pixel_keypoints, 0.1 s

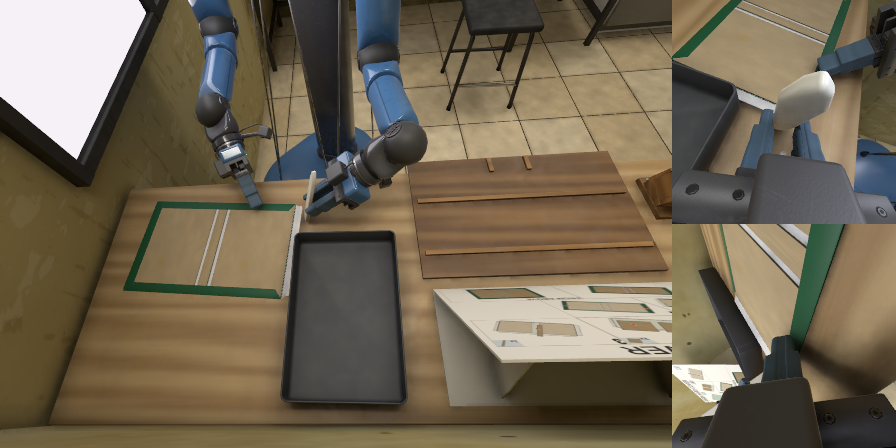R -181 -49 735, 42 91 2, -13 4 99, 0. L -48 -42 676, -75 44 50, -18 -86 48, 23. Base. Camera 620, -9 -47 -88

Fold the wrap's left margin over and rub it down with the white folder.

R398395505420467507421469507 L518425502472463494474476510 B500500500
